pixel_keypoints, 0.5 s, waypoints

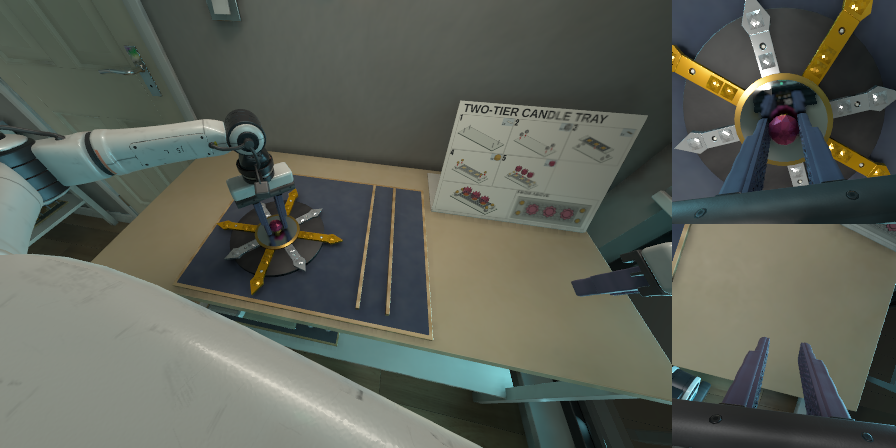R 412 98 349, 16 39 91, 99 -8 -14, 35. L -159 5 591, 0 64 77, -87 38 -32, 33. Base. Head 23 50. Camera 509, 0 -64 -77

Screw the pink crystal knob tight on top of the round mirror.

R858570500 L428451501434496527445506476 B500500500
